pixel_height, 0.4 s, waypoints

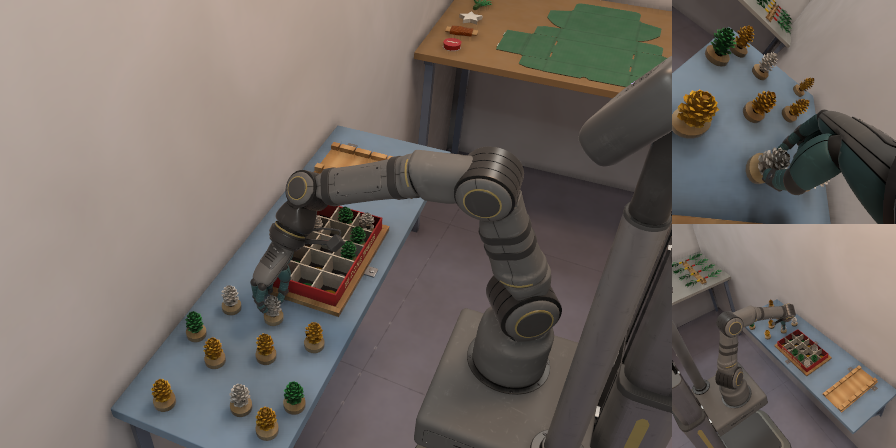R -115 919 858, 0 100 0, -72 0 -69, 13, tips 13 22 104, 13 57 105, 6 36 58. Base. Camera 966, 0 65 76, 100 0 0

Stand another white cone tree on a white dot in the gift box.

R289273091500513500487t501511497i501490498m500500497 B500500500
